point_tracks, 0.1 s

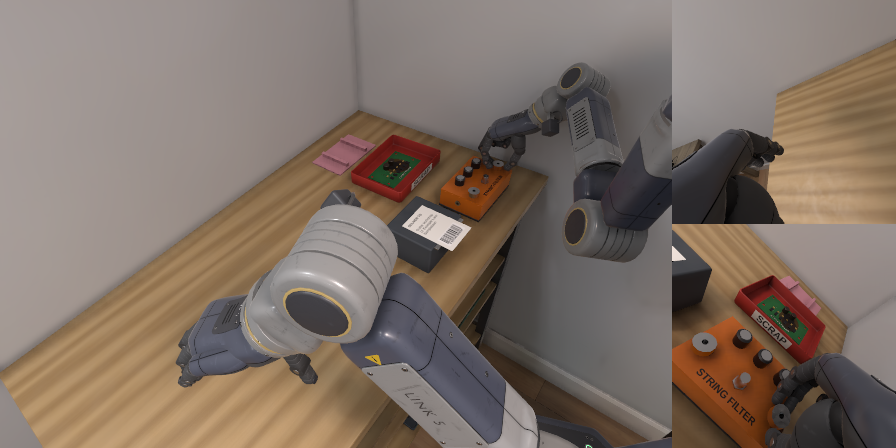R 378 -141 973, 9 70 71, -86 -31 41, 24, tips 15 27 124, 24 66 126, 6 66 126, -10 40 66, -21 39 59. L -86 150 454, 9 70 71, 96 14 -25, 96, tips 15 12 123, 21 -106 124, 4 -106 125, -13 -107 122, -28 -104 102. Base. Camera 697, -9 -70 -71
0: (508.5, 117.1, 0.888)
1: (507.7, 164.8, 0.964)
2: (488.6, 160.1, 0.982)
3: (0.015, 0.027, 0.124)
4: (0.024, 0.066, 0.126)
5: (0.006, 0.066, 0.126)
6: (-0.010, 0.040, 0.066)
7: (-0.021, 0.039, 0.059)
10: (225.6, 297.8, 0.369)
11: (306.1, 373.5, 0.440)
12: (208.6, 349.9, 0.469)
13: (0.015, 0.012, 0.123)
14: (0.021, -0.106, 0.124)
15: (0.004, -0.106, 0.125)
16: (-0.013, -0.107, 0.122)
17: (-0.028, -0.104, 0.102)
base: (0.000, 0.000, 0.000)

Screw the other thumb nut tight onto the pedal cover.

0: (508.6, 117.1, 0.888)
1: (506.1, 164.5, 0.965)
2: (490.3, 160.4, 0.981)
3: (0.015, 0.031, 0.124)
4: (0.024, 0.062, 0.125)
5: (0.006, 0.063, 0.125)
7: (-0.021, 0.039, 0.060)
10: (225.6, 298.1, 0.369)
11: (306.1, 373.7, 0.440)
12: (208.6, 350.1, 0.469)
